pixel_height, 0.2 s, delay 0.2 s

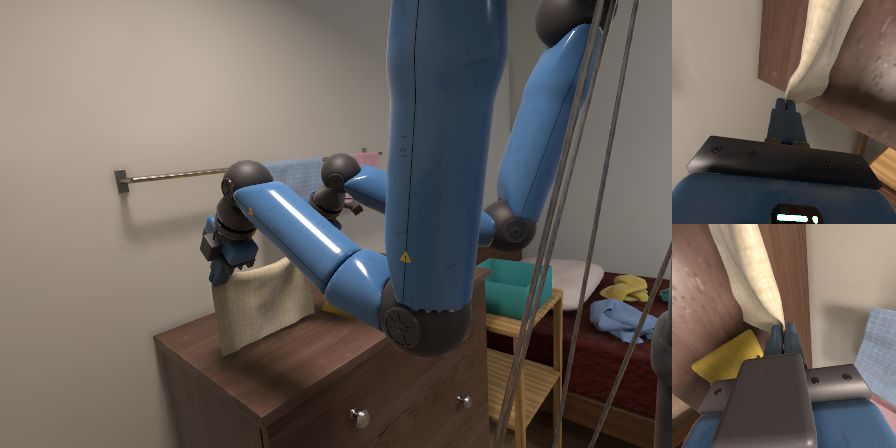R -98 203 818, -46 76 46, -54 -65 53, 7. L -239 200 674, -46 76 46, 54 65 -53, 2. Base. Camera 558, -2 18 98, 100 10 0

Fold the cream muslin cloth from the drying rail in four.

R308264327499500499497 L226293329499500499498 B500500500
